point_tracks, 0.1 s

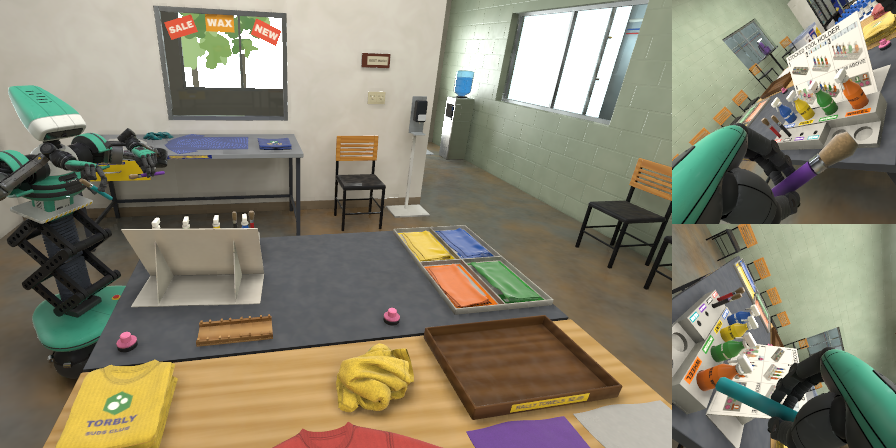R -895 -129 1468, 39 91 -10, 92 -39 2, 11, tips 15 34 124, 23 61 125, 6 60 125, -10 42 56, -22 42 51. L -850 -225 1774, 26 95 19, -76 8 65, 10, tips 15 -36 124, 23 -60 125, 6 -61 125, -10 -43 56, -22 -41 51. Base. Camera 806, 4 -91 -41
0: (85.8, 160.0, 1.479)
1: (92.6, 190.3, 1.467)
2: (100.3, 187.1, 1.468)
3: (0.015, 0.034, 0.124)
4: (0.023, 0.061, 0.125)
5: (0.006, 0.060, 0.125)
6: (-0.010, 0.042, 0.056)
7: (-0.022, 0.042, 0.051)
10: (138.2, 147.4, 1.752)
11: (146.1, 173.9, 1.784)
12: (149.1, 172.8, 1.765)
13: (0.015, -0.036, 0.124)
14: (0.023, -0.060, 0.125)
15: (0.006, -0.061, 0.125)
16: (-0.010, -0.043, 0.056)
17: (-0.022, -0.041, 0.051)
base: (0.000, 0.000, 0.000)

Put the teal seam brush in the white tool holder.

0: (86.1, 160.1, 1.479)
1: (94.2, 189.9, 1.467)
2: (99.2, 187.8, 1.468)
3: (0.015, 0.045, 0.121)
4: (0.023, 0.055, 0.123)
5: (0.006, 0.055, 0.123)
6: (-0.011, 0.042, 0.057)
7: (-0.021, 0.041, 0.052)
10: (138.4, 147.4, 1.752)
11: (146.8, 173.8, 1.781)
12: (148.8, 173.1, 1.768)
13: (0.016, -0.046, 0.121)
14: (0.023, -0.054, 0.123)
15: (0.006, -0.057, 0.123)
17: (-0.021, -0.041, 0.051)
base: (0.010, 0.006, -0.006)
